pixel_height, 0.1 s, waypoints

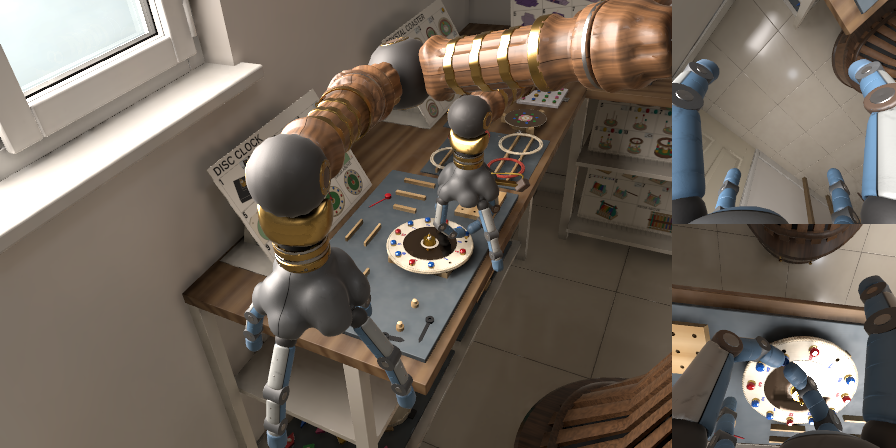R 196 808 1023, 0 100 0, -93 0 -36, 7, tips 0 -13 163, 120 0 176, 0 13 163, -119 0 176. L -80 577 488, 0 100 0, 48 0 88, 195, tips 0 110 179, 110 0 179, 0 -110 179, -110 0 179. Camera 867, -7 59 80, 99 11 0

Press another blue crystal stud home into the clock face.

R466235053500500500493t500504497i500500500m500491494r500500500 L324365291500500500500
